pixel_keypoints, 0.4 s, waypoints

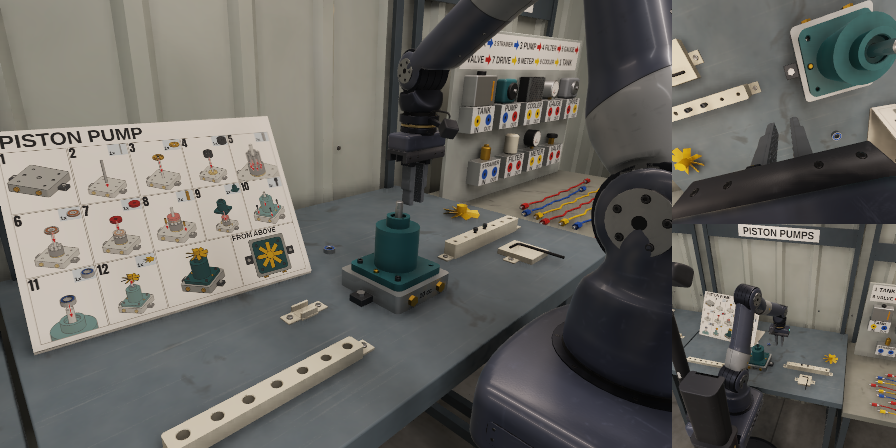R 146 -51 808, -1 94 34, -75 21 -63, 20. Base. Camera 352, 1 -94 -34

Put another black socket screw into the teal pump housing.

R633370578631455575621461577 B500500500
